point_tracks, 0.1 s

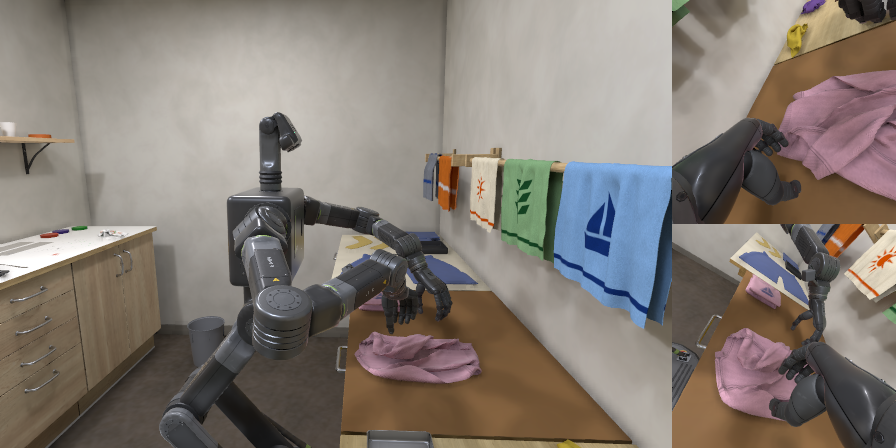R 150 257 1039, 5 96 26, 40 -26 88, 38, tips 15 20 124, 21 74 125, 4 73 125, -13 74 121, -28 76 109. L 293 279 1259, 1 98 17, -66 -12 74, 53, tips 15 -13 125, 22 -81 126, 4 -81 126, -13 -81 122, -28 -84 109. Base. Camera 1390, -1 -98 -18
0: (392.6, 279.4, 1.008)
1: (390.0, 328.0, 1.013)
2: (396.1, 317.3, 1.064)
3: (0.015, 0.020, 0.124)
4: (0.021, 0.074, 0.125)
5: (0.004, 0.073, 0.125)
6: (-0.013, 0.074, 0.121)
7: (-0.028, 0.076, 0.109)
10: (429.8, 275.2, 1.239)
11: (419.2, 308.7, 1.287)
12: (438.6, 315.5, 1.232)
13: (0.015, -0.013, 0.125)
14: (0.022, -0.081, 0.126)
15: (0.004, -0.081, 0.126)
16: (-0.013, -0.081, 0.122)
17: (-0.028, -0.084, 0.109)
base: (0.000, 0.000, 0.000)

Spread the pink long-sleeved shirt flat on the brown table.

0: (392.6, 279.4, 1.008)
1: (390.0, 328.0, 1.013)
2: (396.1, 317.3, 1.065)
4: (0.021, 0.073, 0.125)
6: (-0.013, 0.073, 0.121)
7: (-0.027, 0.076, 0.109)
10: (427.7, 280.4, 1.229)
11: (416.0, 314.0, 1.278)
12: (437.8, 321.0, 1.223)
13: (0.015, -0.010, 0.124)
14: (0.021, -0.083, 0.126)
15: (0.004, -0.084, 0.126)
16: (-0.013, -0.083, 0.122)
17: (-0.028, -0.086, 0.109)
